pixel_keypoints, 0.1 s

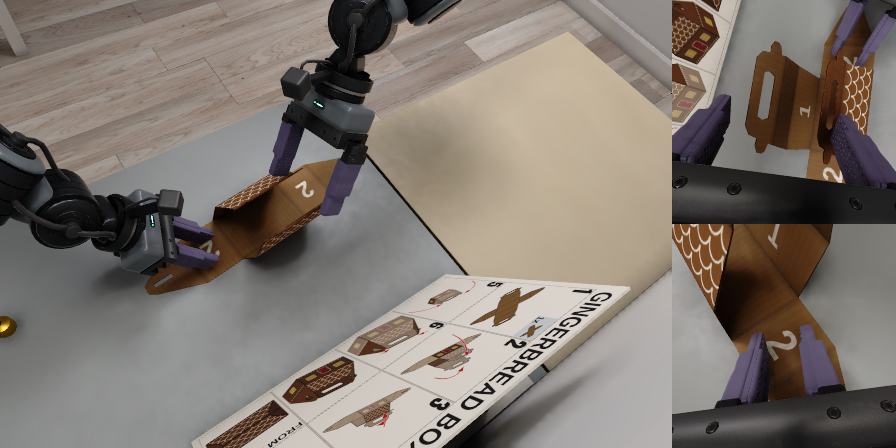R -189 34 719, 54 25 81, 28 85 -45, 30. L -40 -50 649, -34 85 40, -66 -52 54, 94. Base. Camera 681, 13 -49 -86

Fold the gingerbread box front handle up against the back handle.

R295504504365512504369558504 L509324497451421486487471533 B500500500
